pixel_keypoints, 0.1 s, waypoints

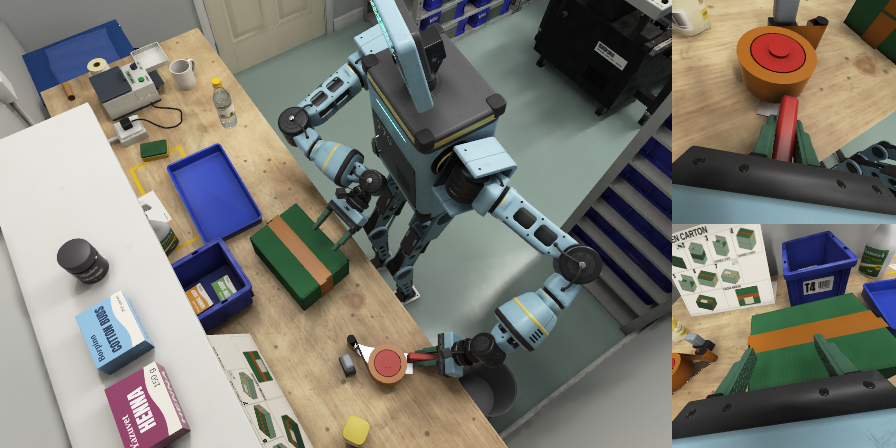R -29 37 1387, -65 74 18, -64 -66 38, 80. L 240 383 1354, -73 28 62, 8 -87 48, 22. Base. Camera 1398, -2 -49 -87

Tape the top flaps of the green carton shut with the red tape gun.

R516472500500535501478501501 L620692501582680506583718496 B500500500
